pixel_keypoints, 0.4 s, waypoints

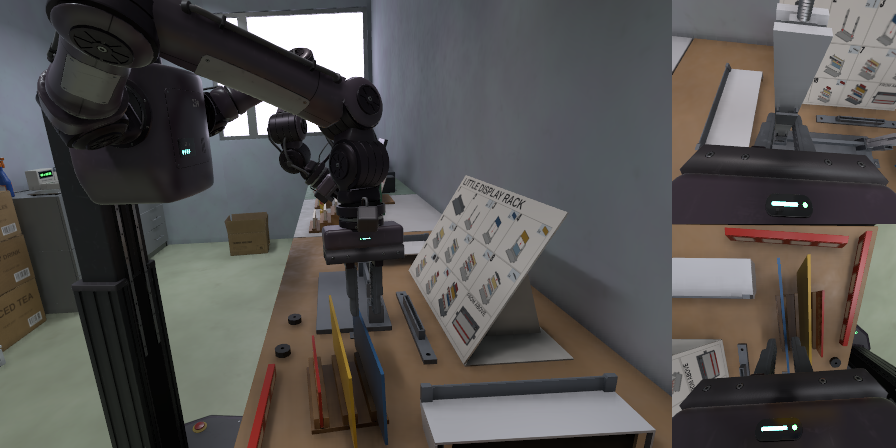R 43 121 552, 6 98 17, -99 8 -11, 22. L 59 -40 965, 77 61 19, 3 27 -96, 24. Base. Camera 416, -5 -96 -26

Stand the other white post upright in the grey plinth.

R524502500 L486438504521483515521480492
